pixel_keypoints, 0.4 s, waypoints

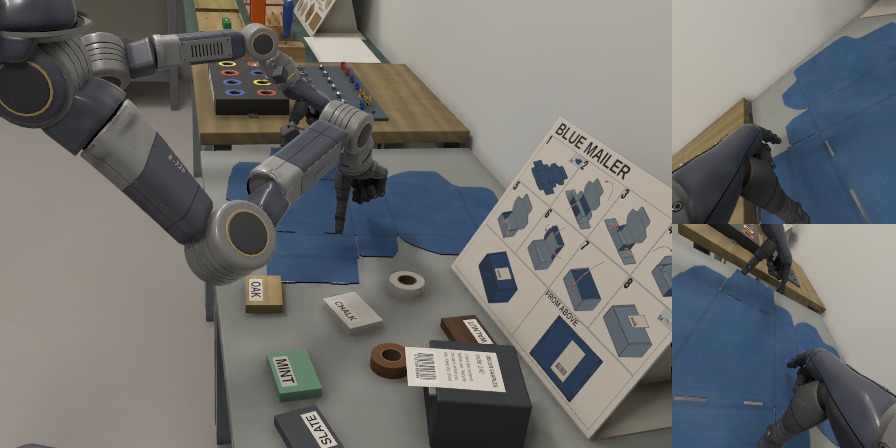R 26 -21 1383, -6 87 49, 33 -45 83, 72, tips 15 -13 123, 15 106 124, 6 44 75, -10 40 67, -21 39 60. L -48 -171 1632, -5 90 44, -98 5 -21, 72, tips 15 13 123, 16 -106 124, 7 -44 75, -10 -40 66, -21 -39 60. Base. Camera 649, 7 -89 -45

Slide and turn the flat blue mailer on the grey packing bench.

R500387500484494501506468495t500500500i500500500m500500500r500500500l500500500 L490303504465389497504383510t500500500i500500500m500500500r500500500l501500500 B500500500
